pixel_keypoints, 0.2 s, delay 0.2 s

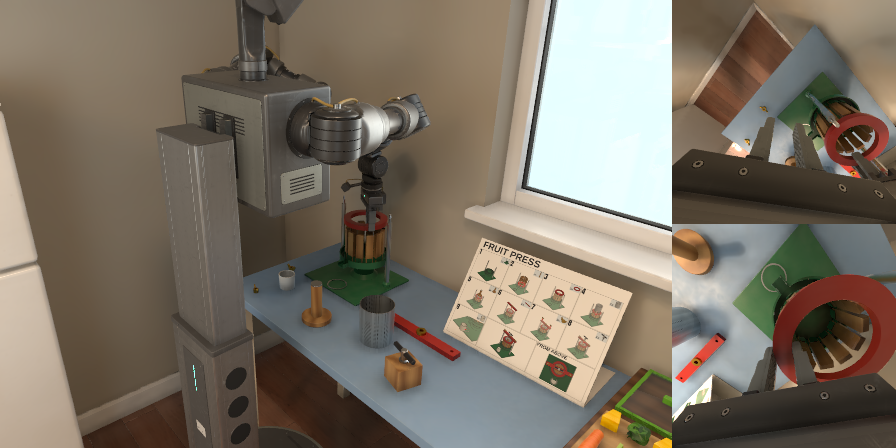R 113 5 1718, -1 92 40, -19 -39 90, 23. L -65 -166 1839, -1 92 39, 94 14 -30, 27. Base. Camera 1667, 1 -92 -40

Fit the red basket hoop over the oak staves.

R534460505534511511532508499 L481379500487430500475427500
